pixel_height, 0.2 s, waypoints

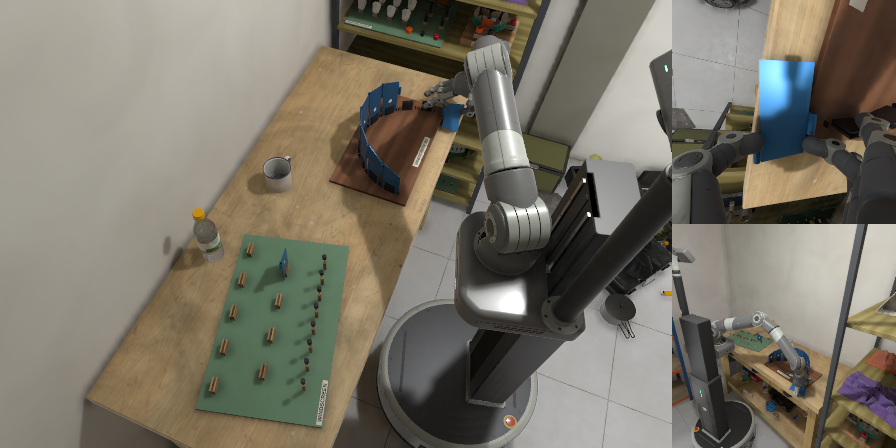R 414 1314 1359, -25 96 12, -94 -27 21, 46, tips 0 -36 160, 30 101 174, 0 33 160, -30 102 174. Base. Camera 1338, 0 83 55, 100 0 0

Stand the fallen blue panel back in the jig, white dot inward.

R453104038500500500485t500505496i500501499m500492497r500501499 B500500500
